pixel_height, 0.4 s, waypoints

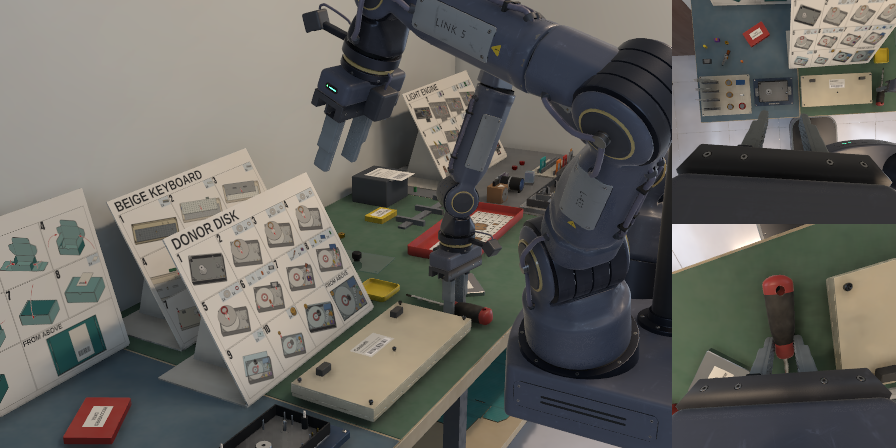R 215 734 1556, 0 100 0, -68 0 -73, 26. L -4 291 1062, -30 92 25, 65 0 76, 42. Base. Camera 754, -1 34 94, 100 2 0

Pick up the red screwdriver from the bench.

R454290050500500500474 L337154463 B500500500
